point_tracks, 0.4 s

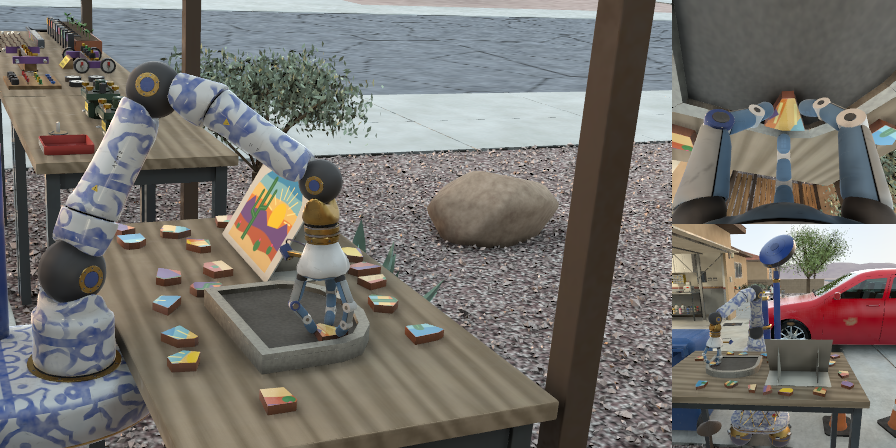R -19 173 1644, 3 97 24, 95 -10 28, 41, tips 0 -23 146, 24 14 146, -31 17 146. Base. Camera 709, 6 -95 -30
0: (322.0, 256.1, 1.615)
1: (307.1, 325.0, 1.635)
2: (341.0, 320.5, 1.652)
3: (0.000, -0.023, 0.146)
4: (0.024, 0.014, 0.146)
5: (-0.031, 0.017, 0.146)
base: (0.000, 0.000, 0.000)

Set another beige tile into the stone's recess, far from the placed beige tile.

0: (317.6, 240.1, 1.622)
1: (290.2, 310.5, 1.636)
2: (349.0, 303.1, 1.666)
3: (0.000, -0.050, 0.146)
4: (0.044, 0.025, 0.146)
5: (-0.049, 0.028, 0.147)
